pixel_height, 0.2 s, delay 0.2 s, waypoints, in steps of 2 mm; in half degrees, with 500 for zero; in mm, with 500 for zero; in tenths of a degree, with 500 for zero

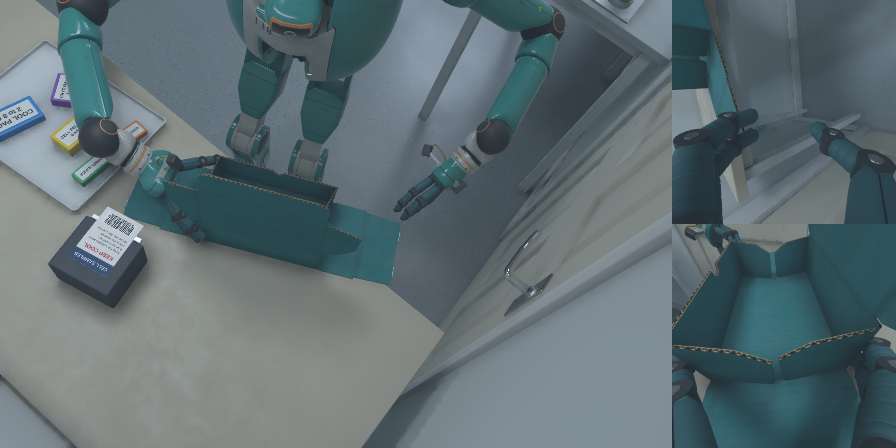R -66 1082 542, 84 50 -22, -25 -1 -97, 126, tips 0 -92 135, 12 77 144, -12 77 145. L 351 1134 582, -62 63 -47, 50 78 39, 53, tips 0 36 146, 12 -34 147, -12 -34 147. Base. Camera 1963, 15 89 42, 99 -17 0

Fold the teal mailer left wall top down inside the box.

R211202438500501501499t500518509i500480506m500486504 L399222397499496501501t500500500i500500500m500500500 B500500500
